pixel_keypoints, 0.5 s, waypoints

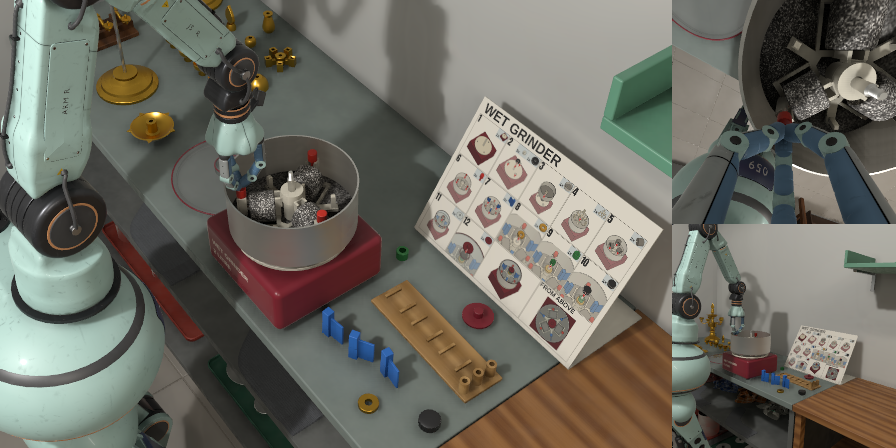R -167 -77 1618, 0 69 73, 60 58 -55, 0, tips 0 -6 146, 4 4 146, -7 3 147. Base. Camera 1365, 0 -69 -73

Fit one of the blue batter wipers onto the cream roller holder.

R400344490400418492408429491t500487499i510503498m494504496 B500500500
